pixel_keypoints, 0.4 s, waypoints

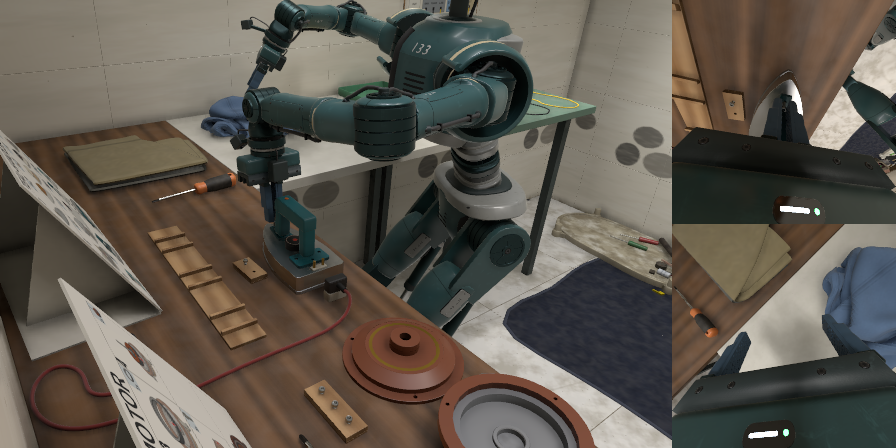R -224 -361 1434, -52 77 37, -8 -48 88, 100. L -121 -19 1050, 4 93 37, 82 -24 52, 8. Base. Camera 558, 4 -88 -48

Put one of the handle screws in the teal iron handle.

L433399504442487503433491506 B500500500
